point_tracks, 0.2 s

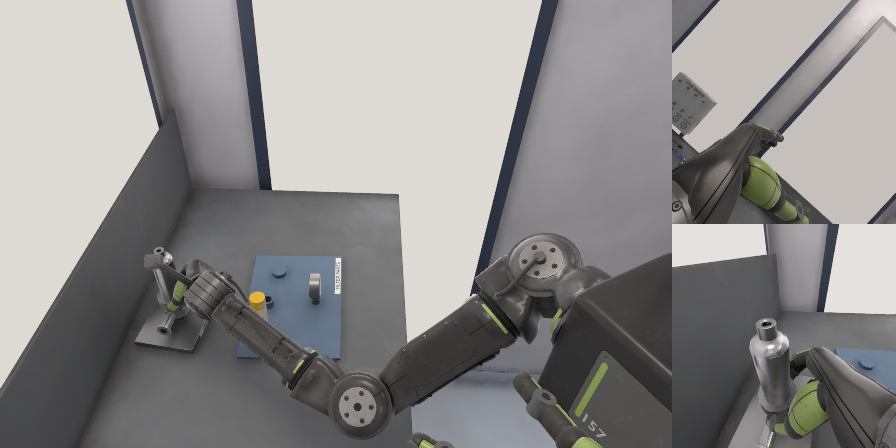R -315 141 1026, -61 52 60, 17 -65 74, 51, tips 14 13 124, 24 79 125, 7 78 125, -10 41 58, -21 40 53. L 102 139 370, -59 -51 63, 79 -20 58, 96, tips 15 12 123, 21 -106 124, 4 -106 125, -13 -107 122, -28 -104 102. Base. Camera 851, 0 -76 -65
0: (203.4, 265.6, 0.955)
1: (168.0, 307.9, 1.000)
2: (182.4, 281.1, 1.053)
3: (0.014, 0.013, 0.124)
4: (0.024, 0.079, 0.125)
5: (0.007, 0.078, 0.125)
6: (-0.010, 0.041, 0.058)
7: (-0.021, 0.040, 0.053)
10: (639.8, 574.9, 0.295)
11: (525.7, 386.8, 0.404)
12: (422.3, 454.6, 0.337)
13: (0.015, 0.012, 0.123)
14: (0.021, -0.106, 0.124)
15: (0.004, -0.106, 0.125)
16: (-0.013, -0.107, 0.122)
17: (-0.028, -0.104, 0.102)
base: (0.000, 0.000, 0.000)

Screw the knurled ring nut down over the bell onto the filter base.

0: (194.9, 276.1, 0.935)
1: (164.0, 305.0, 1.006)
2: (183.3, 285.7, 1.043)
3: (0.017, 0.031, 0.122)
4: (0.023, 0.070, 0.124)
5: (0.006, 0.069, 0.123)
6: (-0.010, 0.042, 0.057)
7: (-0.021, 0.041, 0.052)
10: (639.5, 574.1, 0.295)
11: (525.6, 386.4, 0.404)
12: (422.3, 453.8, 0.337)
